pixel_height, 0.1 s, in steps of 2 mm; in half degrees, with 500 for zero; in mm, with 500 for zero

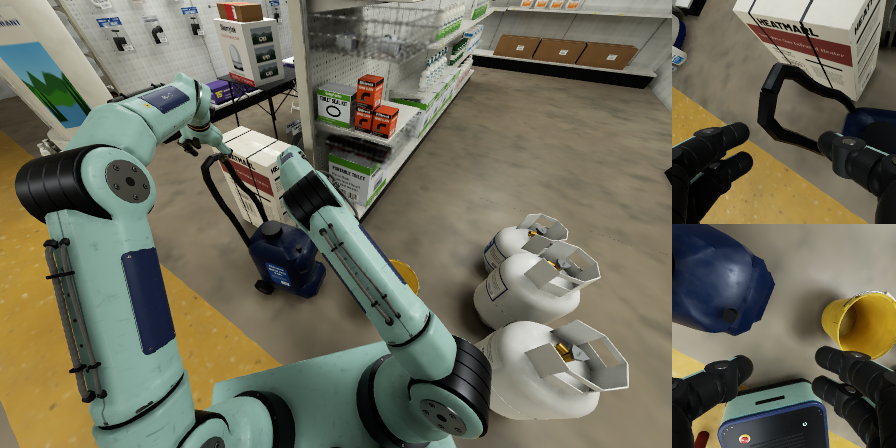R -103 690 639, 15 99 -3, 99 -15 0, 56, tips 0 -40 176, 15 38 178, -15 38 178. L -451 423 719, -36 80 47, 91 41 0, 62, tips 0 43 177, 15 -41 178, -15 -41 178. Camera 1385, 0 74 67, 100 0 0

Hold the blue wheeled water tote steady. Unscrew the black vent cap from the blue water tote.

R306225325506538504501t500500500i500501500m500501500 L207153474502503504501t500500500i500500500m500500500
